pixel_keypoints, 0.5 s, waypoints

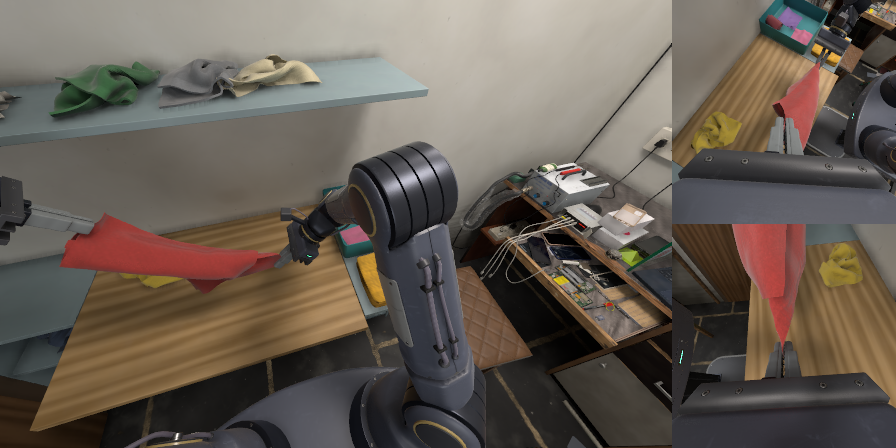R -151 102 654, -69 62 38, -28 -71 65, 2. L -433 2 417, 43 28 86, 68 53 -51, 2. Base. Camera 1573, 0 -68 -73

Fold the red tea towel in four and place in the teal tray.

R473472381454528427453521421 L138494582246530558246521552
